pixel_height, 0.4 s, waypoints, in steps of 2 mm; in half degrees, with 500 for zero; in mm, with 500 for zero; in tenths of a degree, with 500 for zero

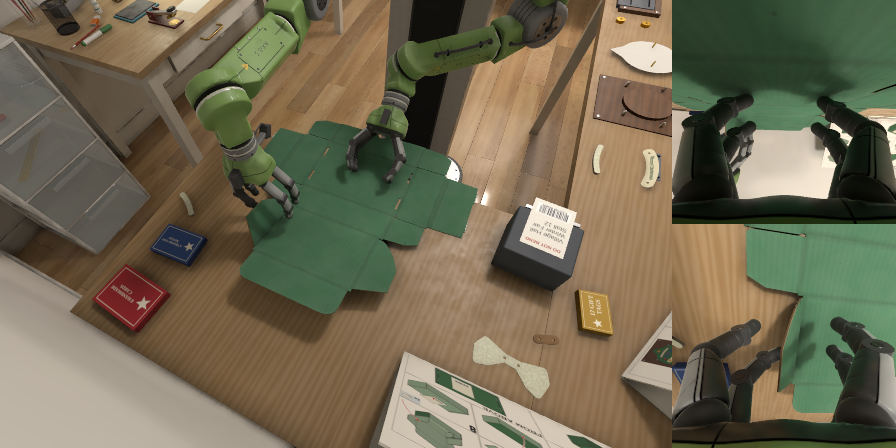R -184 589 424, 4 100 -2, 95 -5 -31, 77, tips 18 -33 147, 18 60 147, -18 61 147, -18 -6 145. L 43 633 530, -37 57 -74, 90 1 -44, 70, tips 18 44 147, 18 -42 146, -18 -42 147, -18 42 147. Base. Camera 1463, -5 85 52, 100 6 0

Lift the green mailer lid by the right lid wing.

R272211429503515504501t500500500i500500500m500500500r500505499 L371173410501500498501t501497500i500497501m500500500r500500500 B500500500
